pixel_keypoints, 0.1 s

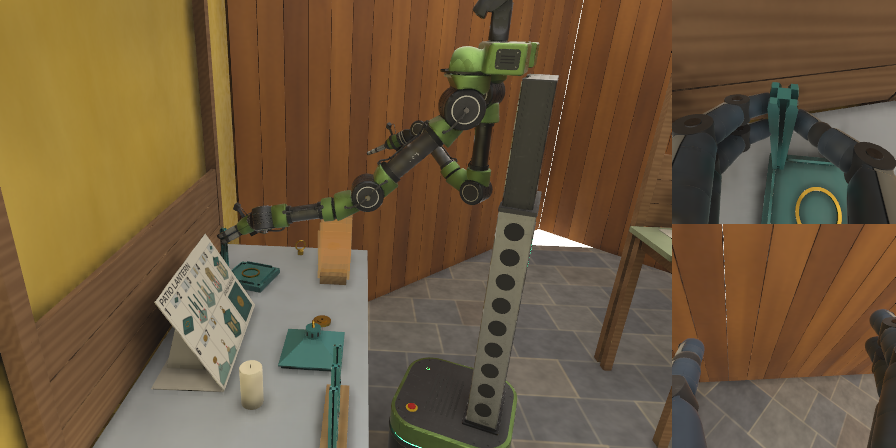R 212 -356 2171, -38 2 92, 81 -48 34, 126, tips 0 -75 146, 12 74 147, -12 74 147. L -397 45 1696, -83 38 41, 30 -32 90, 11, tips 0 13 143, 12 -15 146, -12 -15 146. Base. Camera 875, 2 -93 -37

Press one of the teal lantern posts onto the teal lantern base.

R557375500533393500557373500i500500500m500500500 L414498499390516497387519503t500501500i500499500m500499500 B500500500
